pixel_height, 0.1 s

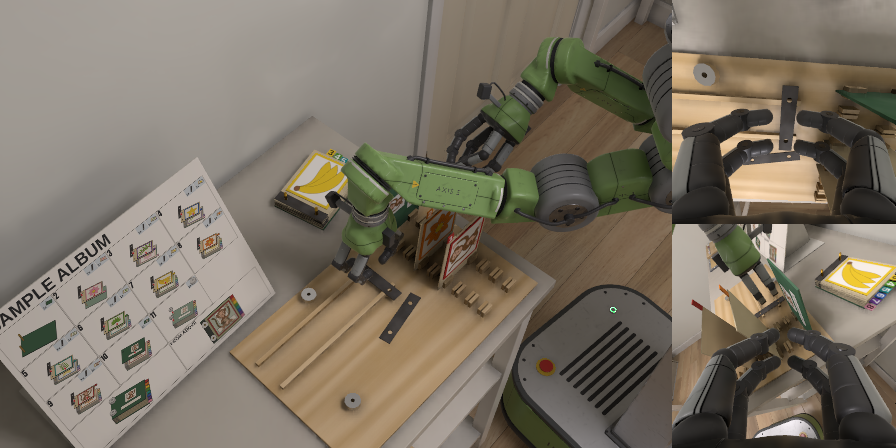R 214 1099 939, -67 57 -48, -34 34 88, 8, tips 19 -12 147, 18 12 147, -18 11 146, -18 -12 146. L 42 1179 784, -1 100 1, 67 0 75, 23, tips 18 19 130, 18 -19 131, -18 -19 130, -18 19 130. Base. Camera 1236, -1 80 59, 100 1 0

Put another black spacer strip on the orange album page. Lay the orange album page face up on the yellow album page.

R472170146513483502501t500500500i500500500m500500500r500500500 L375266056499504499501t500500500i500500500m500500500r500500500 B500500500
